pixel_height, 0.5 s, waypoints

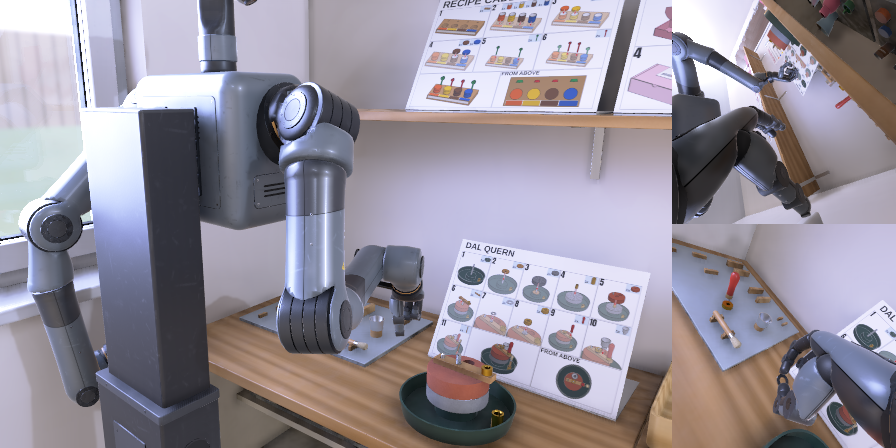R 144 508 1128, 0 100 4, 27 -3 96, 5, tips 17 30 108, 25 58 109, 6 45 63, -14 43 56. L -373 500 1177, 33 -32 89, -89 22 41, 96, tips 17 13 122, 29 -106 123, 6 -107 125, -18 -107 121. Base. Camera 614, 0 23 97, 100 0 0

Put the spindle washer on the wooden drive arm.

R435335139499571500495t501504498i500496497m500500500r500500500 L174318114i500500500m500500500 B500500500
